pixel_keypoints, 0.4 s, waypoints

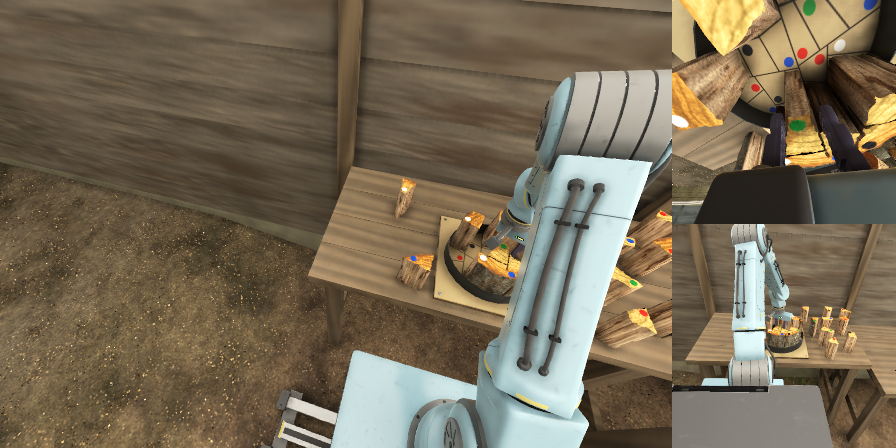R 417 50 727, -1 62 78, 78 49 -39, 36. Base. Camera 733, 0 -62 -79

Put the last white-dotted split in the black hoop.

R687467469647505478677527467 B500500500
